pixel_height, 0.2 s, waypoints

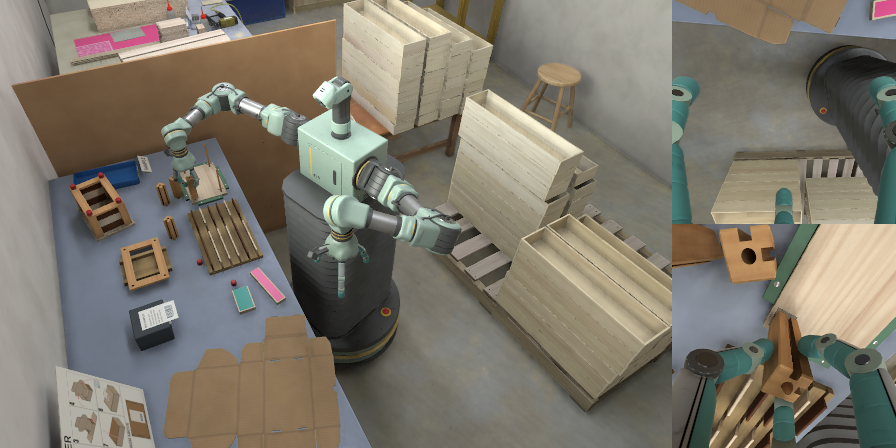R -589 1342 1544, 4 100 2, 90 -4 43, 26, tips 0 -18 147, 20 11 148, -19 11 148. L 16 1124 913, 0 100 0, -86 0 51, 142, tips 0 82 147, 71 -41 147, -71 -41 147. Base. Camera 1444, 0 72 70, 100 0 0

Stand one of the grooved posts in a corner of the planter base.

R190184091500500500485t500510495i488492495m512492495 L341269320500500500500 B500500500
